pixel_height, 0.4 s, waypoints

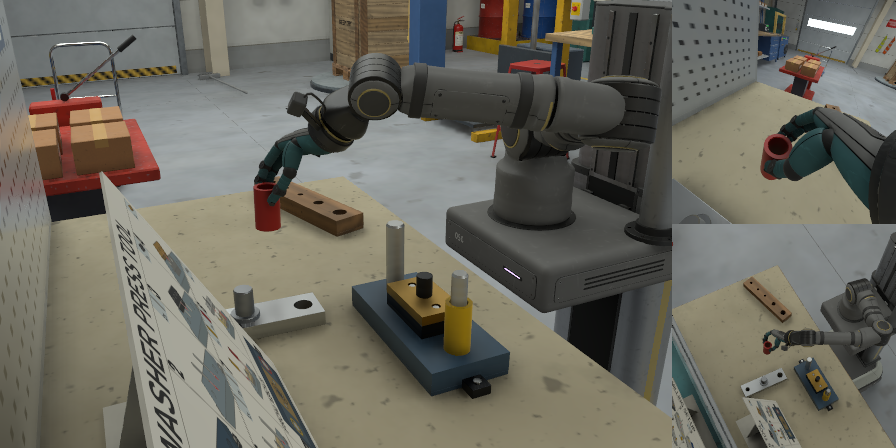R -103 294 833, -51 83 -22, -39 0 92, 30, tips 13 18 105, 20 60 105, 5 60 105. Base. Camera 442, -1 38 92, 100 3 0

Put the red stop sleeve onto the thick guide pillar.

R384168197500526500486t502516497i499492498m500493498 B500500500
